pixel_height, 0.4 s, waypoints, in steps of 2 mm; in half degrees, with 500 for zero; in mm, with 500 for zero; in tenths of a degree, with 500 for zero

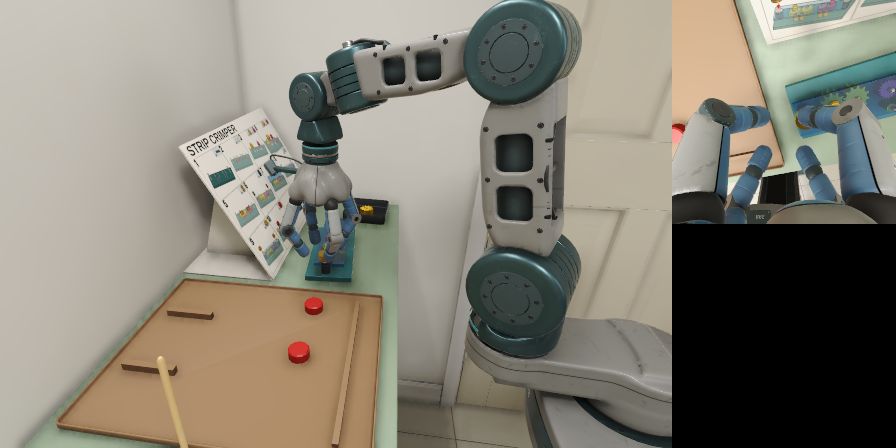R -27 339 612, 0 100 0, 92 0 39, 48, tips 0 -33 158, 33 0 158, 0 33 157, -33 0 158. Base. Camera 1232, 0 44 90, 100 0 0

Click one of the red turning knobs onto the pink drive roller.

R315262441500400499500t500500500i500500500m500501500r500500500 B500500500
